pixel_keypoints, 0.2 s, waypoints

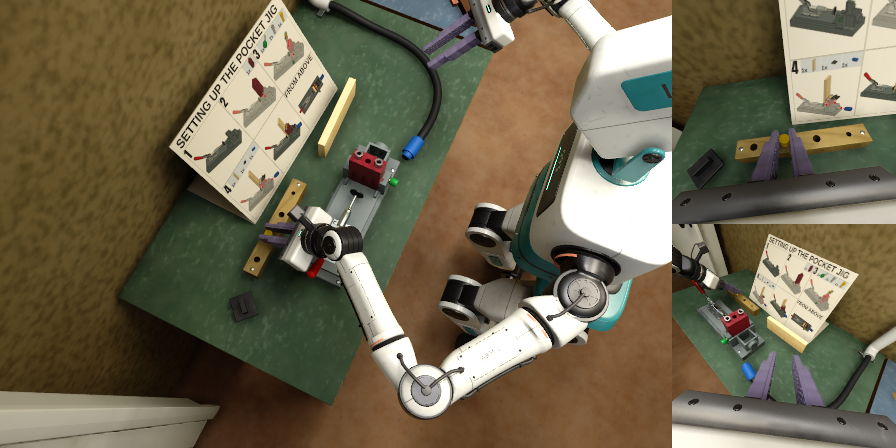R 208 -362 1139, -70 36 62, -19 -93 32, 29. L -153 21 1192, -64 -6 77, 43 -85 29, 18. Base. Camera 2015, 0 -32 -95

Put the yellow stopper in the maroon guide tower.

R643200500 L462514478433502478428513482 B500500500
